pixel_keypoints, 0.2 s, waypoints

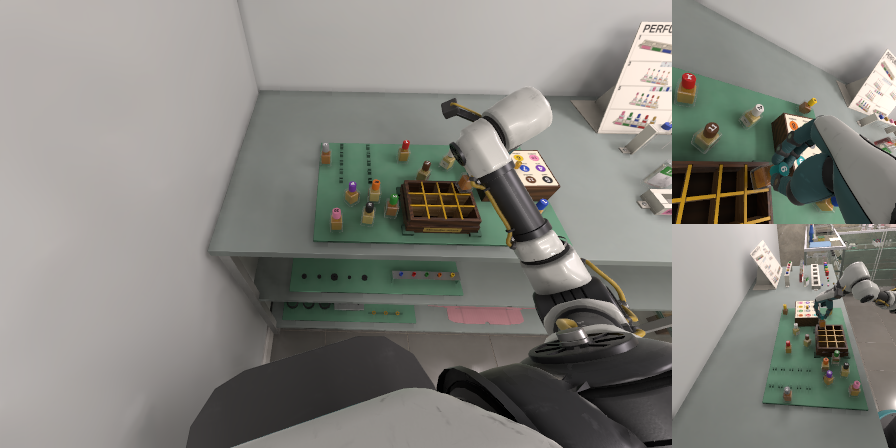R 316 -129 641, 0 57 82, 51 -70 49, 10, tips 14 35 125, 24 57 125, 6 62 126, -10 42 56, -22 42 51. Base. Camera 579, 1 -57 -82

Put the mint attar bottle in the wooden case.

R658348501633419508636411498t499512496i499497499m500491496r500500500l501500500 B500500500
